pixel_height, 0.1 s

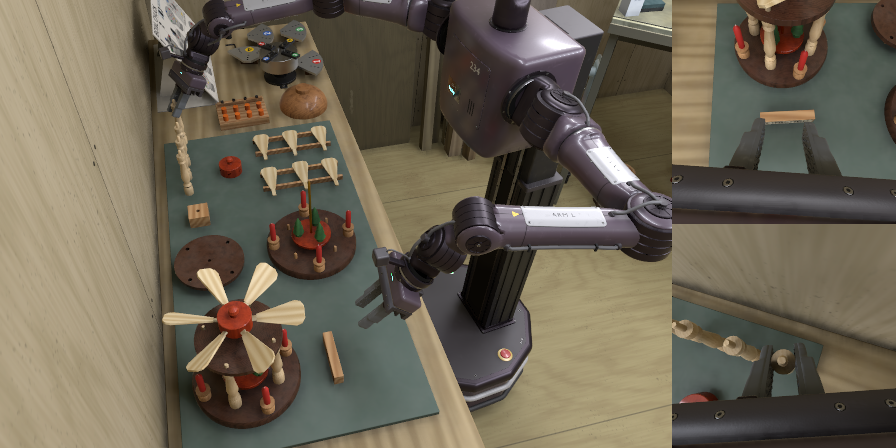R -441 970 1354, -46 82 -34, -59 0 81, 20. L 52 931 660, -61 79 -6, -9 0 100, 37. Base. Camera 1127, 0 72 69, 100 0 0

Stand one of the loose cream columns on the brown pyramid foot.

R170096200500491500480 B500500500
